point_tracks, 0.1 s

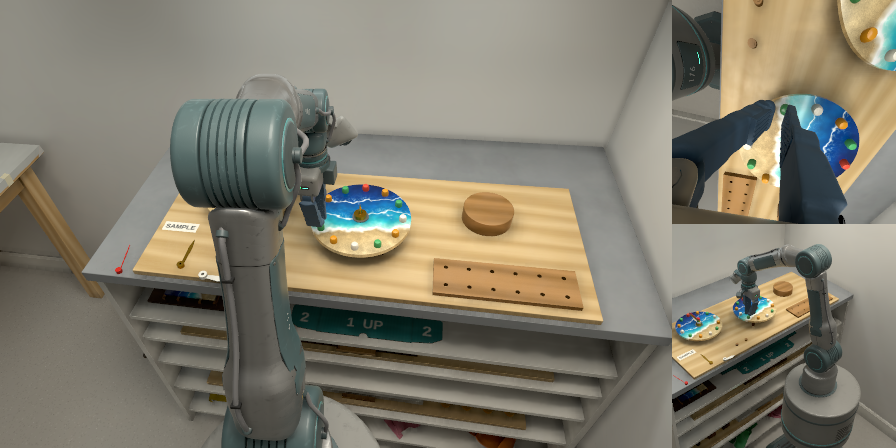R -37 -17 985, 6 71 70, 21 -69 69, 13. Base. Camera 789, -5 -71 -71
0: (311.8, 169.2, 0.901)
1: (315.3, 220.2, 0.973)
2: (319.0, 209.4, 0.996)
base: (0.000, 0.000, 0.000)

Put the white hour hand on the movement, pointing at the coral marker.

0: (307.0, 170.8, 0.898)
1: (311.5, 221.6, 0.971)
2: (315.3, 210.7, 0.994)
